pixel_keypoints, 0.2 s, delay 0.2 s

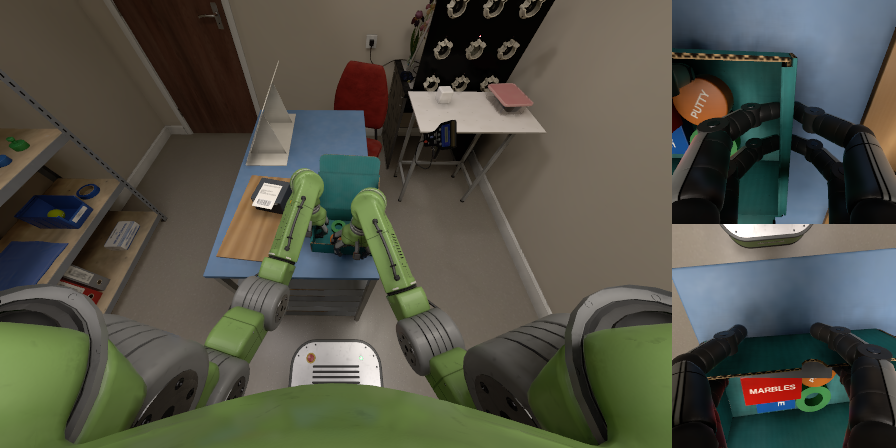R 49 88 760, -13 53 84, -99 -13 -7, 60, tips 18 -43 149, 18 33 148, -18 54 148, -18 -56 148. L -77 28 812, 0 52 85, -100 -6 4, 2, tips 19 10 143, 18 -8 141, -18 -8 142, -18 10 143. Base. Head 0 57. Camera 1574, 0 -54 -84

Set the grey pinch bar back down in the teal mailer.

R516489437526521439504520452t500500500i500500500m500479500r500524500 L475484507476511505479511506t500478488i500530480m500531480r500467478 B500500500
